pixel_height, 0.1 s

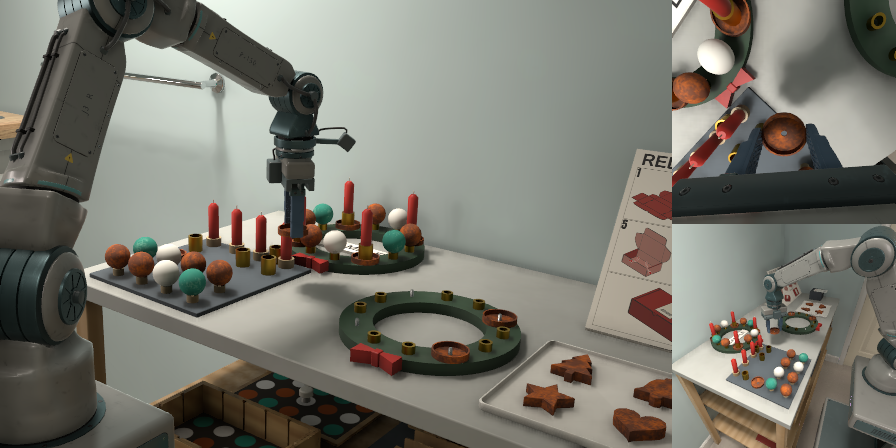R -59 382 1300, 0 100 1, 22 1 -97, 50. Base. Camera 491, 1 28 96, 100 -3 0

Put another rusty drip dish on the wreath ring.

R324230107500500500495 B500500500
